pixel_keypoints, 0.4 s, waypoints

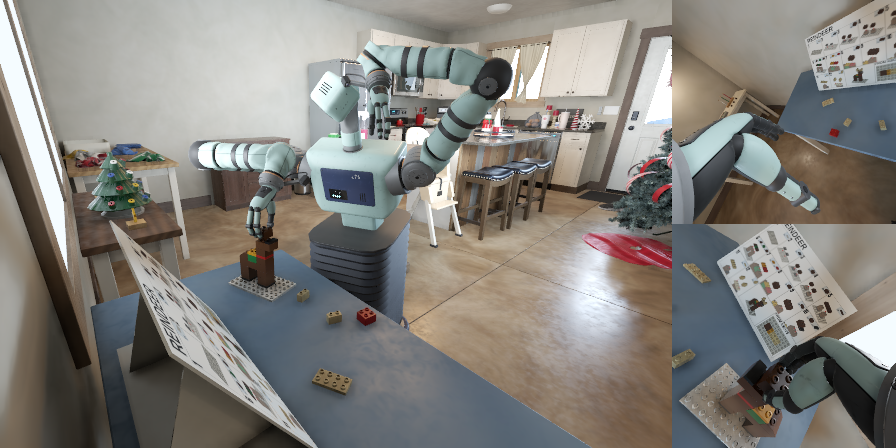R -185 20 805, -3 95 31, -48 26 -83, 26, tips 14 19 104, 20 58 105, 5 57 105. L 102 -227 790, -1 94 34, -16 -34 93, 81, tips 13 10 103, 18 -89 104, 3 -90 105. Base. Camera 1194, 0 -94 -34

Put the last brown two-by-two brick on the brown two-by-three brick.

R424444502431510493423515508t501527490i499488497m500487494 L542285500 B500500500
